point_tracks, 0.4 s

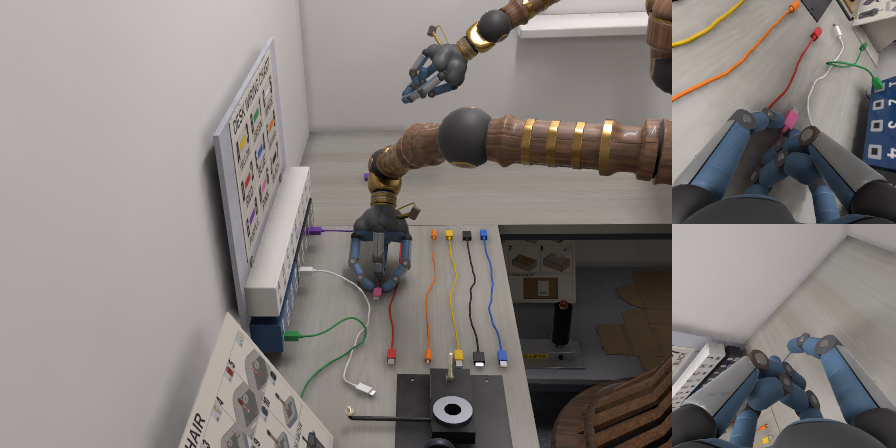R 192 -344 2059, -74 55 39, 67 68 31, 0, tips 0 24 139, 20 0 179, 0 -25 99, -20 0 179. L 93 134 1696, -8 95 -30, -14 -31 -94, 0, tips 0 -24 139, 18 6 178, 0 25 100, -17 6 177. Base. Camera 962, -6 -87 -49
0: (442.8, 65.8, 2.013)
1: (404.7, 91.3, 2.056)
2: (409.5, 96.8, 2.062)
3: (0.000, 0.024, 0.139)
4: (0.020, 0.000, 0.179)
5: (0.000, -0.025, 0.099)
6: (-0.020, 0.000, 0.179)
10: (380.5, 231.9, 1.733)
11: (376.8, 282.9, 1.687)
12: (377.6, 285.0, 1.706)
13: (0.000, -0.024, 0.139)
14: (0.018, 0.006, 0.178)
15: (0.000, 0.025, 0.100)
16: (-0.017, 0.006, 0.177)
base: (0.000, 0.000, 0.000)

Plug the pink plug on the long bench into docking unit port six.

0: (442.5, 65.9, 2.012)
1: (404.4, 91.5, 2.056)
2: (409.2, 96.9, 2.062)
3: (0.000, 0.035, 0.121)
4: (0.020, 0.001, 0.179)
5: (0.000, -0.025, 0.111)
6: (-0.020, 0.000, 0.178)
10: (380.7, 235.0, 1.734)
11: (377.1, 286.1, 1.689)
12: (378.0, 288.2, 1.708)
13: (0.000, -0.034, 0.122)
14: (0.006, -0.010, 0.177)
15: (0.000, 0.025, 0.111)
16: (-0.008, -0.010, 0.177)
base: (0.000, 0.000, 0.001)
